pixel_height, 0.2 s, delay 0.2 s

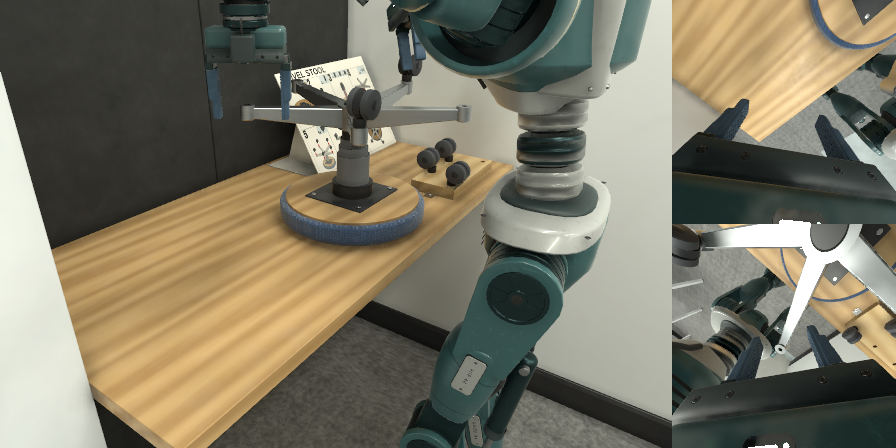R 154 152 1035, 14 91 -39, -20 41 89, 62. L -128 190 769, 0 100 0, 100 0 -1, 93. Base. Camera 507, 0 45 89, 100 -1 0

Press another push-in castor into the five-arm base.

R436059340492516503500 L251109317500500500500 B500500500
